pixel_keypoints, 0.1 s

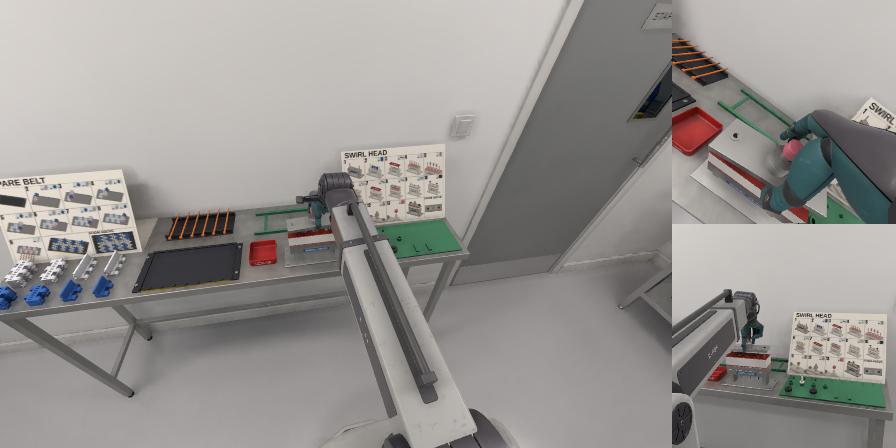R -70 -19 913, -14 75 65, -23 -66 71, 70, tips 15 5 122, 24 90 123, 6 90 123, -9 31 78, -19 32 71. Base. Head -12 43. Camera 786, 0 -73 -68

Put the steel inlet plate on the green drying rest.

R481446504t500500500i500500500m500501500r500500499l500500501 B500500500
